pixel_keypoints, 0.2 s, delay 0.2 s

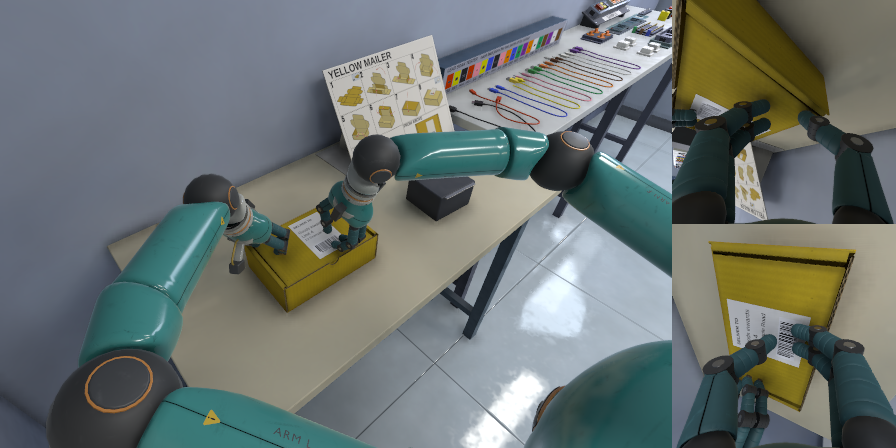R -4 20 777, -27 50 82, 69 70 -19, 16, tips 0 -17 145, 12 16 146, -12 16 147. L -137 38 762, 16 31 94, -98 -8 19, 30, tips 0 24 145, 12 -23 147, -12 -23 146. Base. Camera 1444, 0 -73 -68

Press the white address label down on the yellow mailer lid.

R508460526483496524496517524t500500500i500500500m500500500 L406503506420529504441531505t500500500i500500500m500500500 B500500500
